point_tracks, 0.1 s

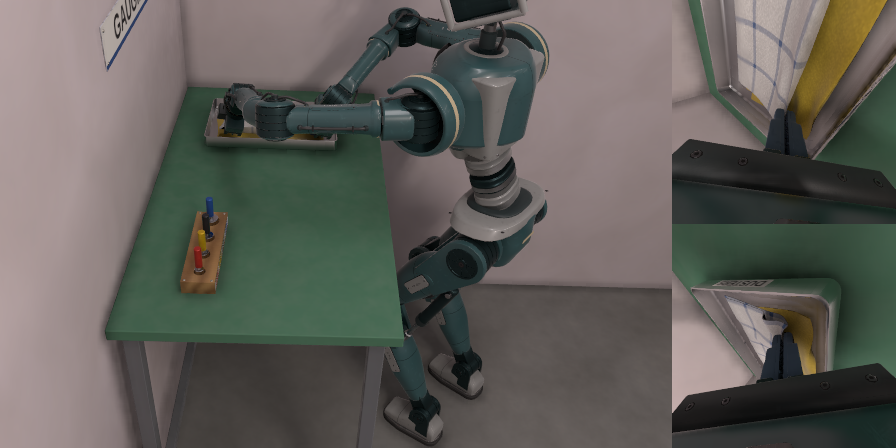R -61 -266 1996, -31 26 91, -2 96 -28, 2. L -302 -275 1988, -31 25 92, -2 96 -27, 2. Base. Camera 1037, 5 -80 -60
0: (326.1, 112.0, 1.886)
1: (313.6, 125.6, 1.999)
2: (313.4, 132.8, 1.993)
10: (235.5, 108.6, 1.878)
11: (227.7, 129.3, 1.985)
12: (228.2, 122.0, 1.991)
base: (0.000, 0.000, 0.000)

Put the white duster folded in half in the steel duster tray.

0: (326.2, 115.0, 1.883)
1: (313.4, 127.1, 1.997)
2: (313.2, 138.2, 1.987)
10: (235.1, 111.9, 1.874)
11: (227.3, 134.8, 1.980)
12: (228.0, 123.6, 1.989)
